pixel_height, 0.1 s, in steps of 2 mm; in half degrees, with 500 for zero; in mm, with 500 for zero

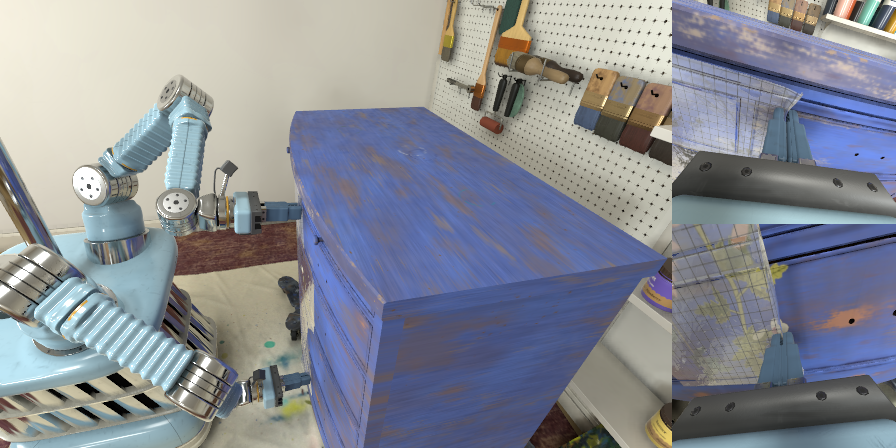R -61 903 568, 95 9 31, 32 0 -95, 1. L -75 377 614, 95 13 27, 28 -6 -96, 5. Camera 1147, 2 55 83, 100 -3 0

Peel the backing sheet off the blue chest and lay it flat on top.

R306376123500499500499 L297209385500499500495
